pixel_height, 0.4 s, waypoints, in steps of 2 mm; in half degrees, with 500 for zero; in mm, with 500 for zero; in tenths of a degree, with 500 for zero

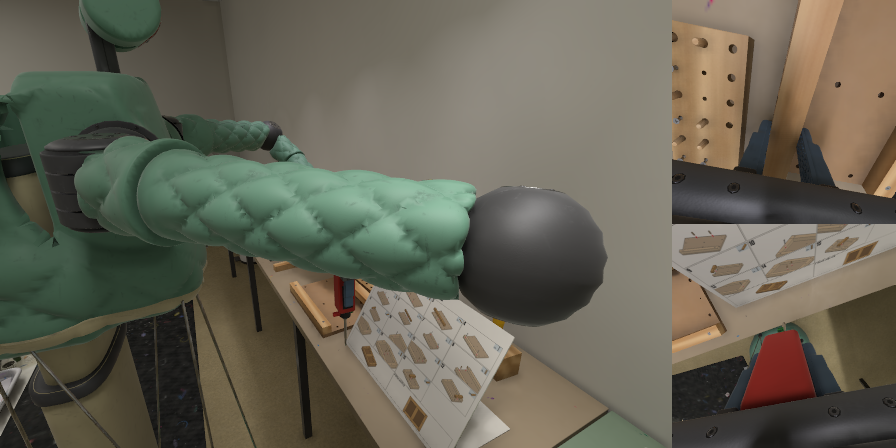R 6 466 735, -1 100 0, 33 0 -95, 42. L 13 648 1161, 0 100 0, -90 0 -44, 30. Base. Camera 1515, -1 36 93, 100 3 0

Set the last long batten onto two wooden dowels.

R344294525500500500490 L344277427500498500470 B500500500
